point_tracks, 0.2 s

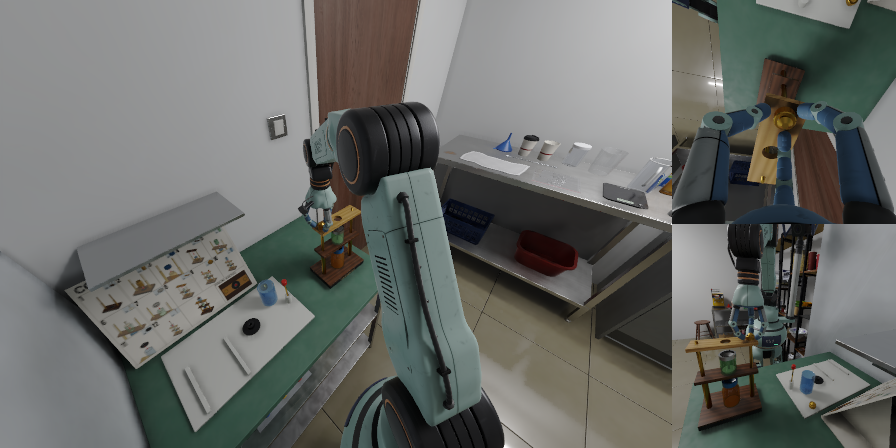R -48 -1 765, -1 76 65, -49 -57 66, 36, tips 0 -26 147, 22 13 147, -22 13 147. Base. Camera 781, 0 -77 -64
0: (319.6, 192.7, 0.687)
1: (324.5, 227.6, 0.746)
2: (317.2, 218.2, 0.783)
3: (0.000, -0.026, 0.147)
4: (0.022, 0.013, 0.147)
5: (-0.022, 0.013, 0.147)
base: (0.000, 0.000, 0.000)

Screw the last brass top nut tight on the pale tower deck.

0: (316.8, 186.2, 0.670)
1: (322.6, 222.2, 0.730)
2: (314.8, 213.1, 0.766)
3: (0.000, -0.027, 0.146)
4: (0.023, 0.013, 0.147)
5: (-0.021, 0.014, 0.147)
